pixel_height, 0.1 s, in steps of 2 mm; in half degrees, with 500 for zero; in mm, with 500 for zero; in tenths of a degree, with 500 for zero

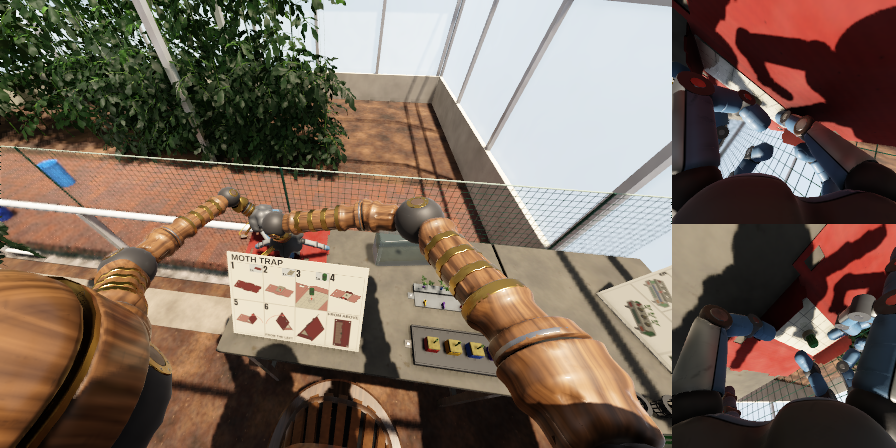R -181 775 565, 1 93 36, 3 -36 93, 46, tips 0 -29 163, 146 0 158, 0 37 168, -145 0 158. L -235 798 672, 68 74 -3, -74 68 4, 10, tips 0 -5 176, 35 0 132, 0 -34 132, -34 0 132. Base. Camera 1631, 0 74 67, 100 0 0

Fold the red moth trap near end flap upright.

R293247424501500500503t500497503i500500500m500500500r500500500 L285233412499500501527t500526511i500500500m500500500r500500500 B500500500
